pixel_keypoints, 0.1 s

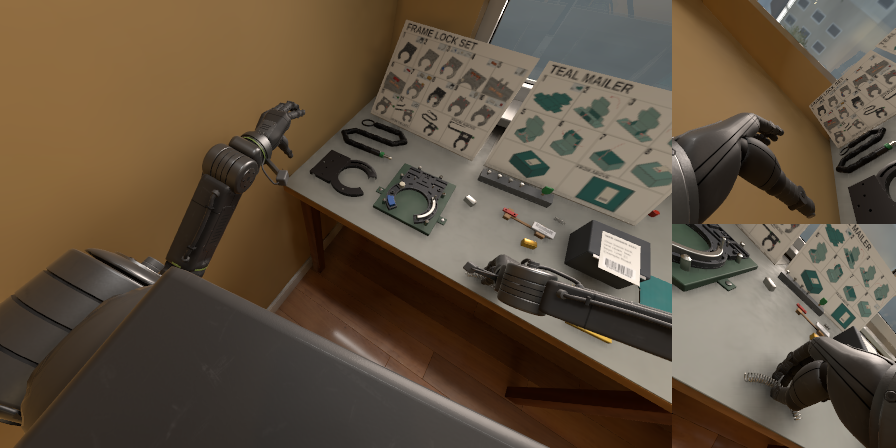R 365 131 593, 0 54 84, 65 -64 41, 6, tips 13 29 104, 20 47 105, 5 48 105, -8 34 52, -17 33 47. L -96 -210 570, 28 -16 95, -28 93 24, 81, tips 13 10 103, 18 -89 104, 3 -90 105, -11 -90 102, -24 -88 86. Base. Camera 1365, 0 -54 -84

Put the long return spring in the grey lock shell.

R679547500648583502650575497t501512496i499493497m500494497r499500497l500500497 L430346500t500500500 B500500500
